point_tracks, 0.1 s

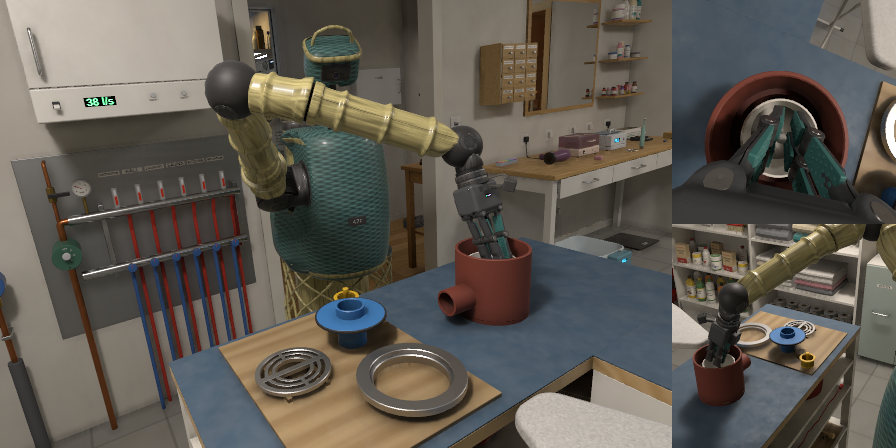R 328 60 900, 29 96 -4, -81 23 -53, 12. Camera 465, -8 -96 -28
0: (476.2, 196.4, 0.905)
1: (498.8, 249.9, 0.908)
2: (489.2, 254.0, 0.891)

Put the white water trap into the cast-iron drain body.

0: (476.0, 209.0, 0.913)
1: (496.6, 262.8, 0.913)
2: (490.7, 265.5, 0.903)
